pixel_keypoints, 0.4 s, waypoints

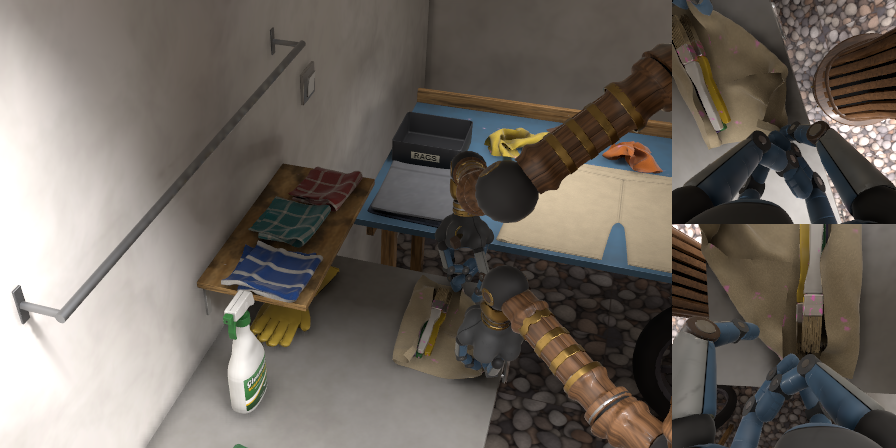R 292 147 1943, -1 96 29, -44 -27 86, 57, tips 0 -59 176, -25 0 113, 0 17 179, 14 0 153. L 300 284 1701, 0 60 80, 99 -8 6, 0, tips 0 4 174, -25 0 113, 0 -12 178, 16 0 150. Base. Camera 2206, -1 -81 -59

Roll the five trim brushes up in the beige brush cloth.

R628524496636607495615588498t500500500i499500500m500500500r502500498 L654662500t500497498i499500501m500508495r503500497
